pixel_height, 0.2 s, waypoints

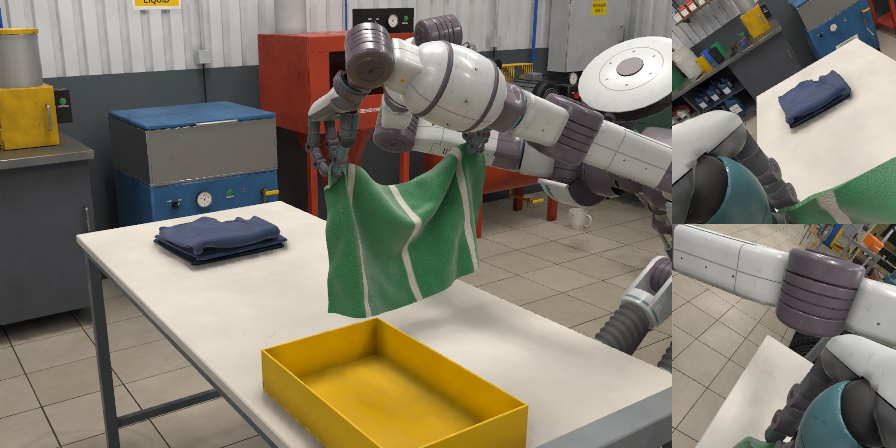R 299 295 1581, -1 100 4, 53 4 -85, 0, tips 21 42 155, 32 61 154, 5 60 154. L -10 298 1392, -3 100 5, 64 5 -76, 0, tips 21 -48 153, 32 -63 155, 6 -63 154. Base. Camera 658, 0 29 96, 100 1 0

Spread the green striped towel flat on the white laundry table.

R475143362t504536486i497481492m501491495 L332165359t504470488i496521490m501507496 B500500500
